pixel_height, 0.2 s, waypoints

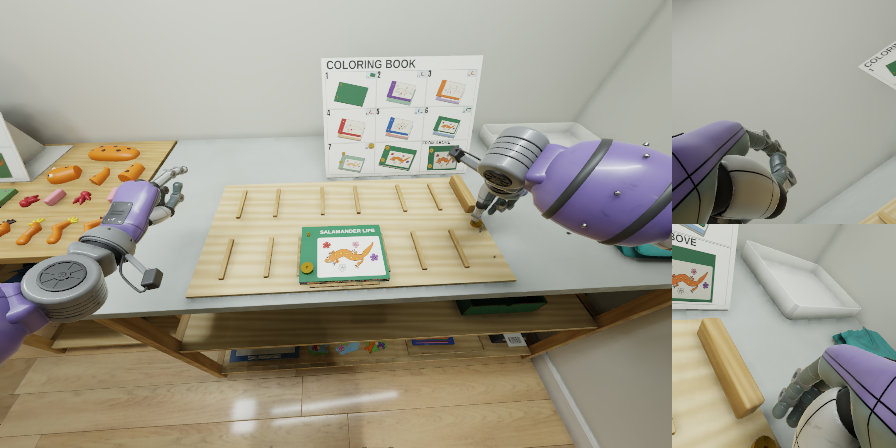R 335 404 381, 0 100 0, 81 0 59, 34, tips 15 23 124, 24 71 125, 6 72 125, -10 41 66. L -320 344 355, 3 66 75, -3 75 -66, 0, tips 33 -78 95, 29 -110 121, 5 -40 64, -10 -38 59. Base. Head -3 49. Camera 458, 0 76 65, 100 0 0

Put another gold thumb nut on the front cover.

R479215043500500500501t500500500i500500500m500500500r500499500 L177200114t500500500i500500500m500501500r500500500 B500500500 E500500
